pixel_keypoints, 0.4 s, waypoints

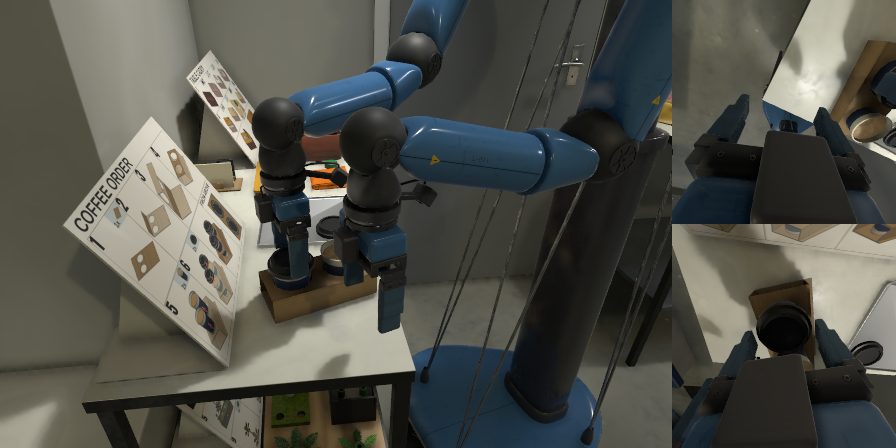R -76 51 745, 2 86 51, -39 -46 80, 84. L 47 101 608, 2 86 51, -40 -46 79, 94. Base. Camera 1381, -3 -86 -51

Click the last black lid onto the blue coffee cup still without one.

R448433495 L534495500 B500500500
